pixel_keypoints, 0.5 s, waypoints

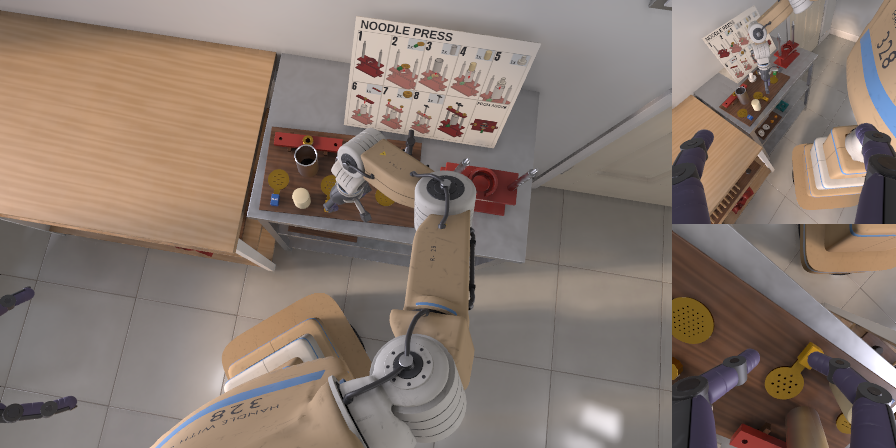R 25 -55 1096, -4 21 98, -90 42 -13, 44, tips 0 -31 146, 0 30 146. L -366 156 539, 68 -23 69, 46 87 -16, 126, tips 0 75 146, 0 -74 147. Base. Camera 1921, 0 -19 -98

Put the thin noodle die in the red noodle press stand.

R514444505520458504501471505t500500500 L112747503235757503194597503 B515407442
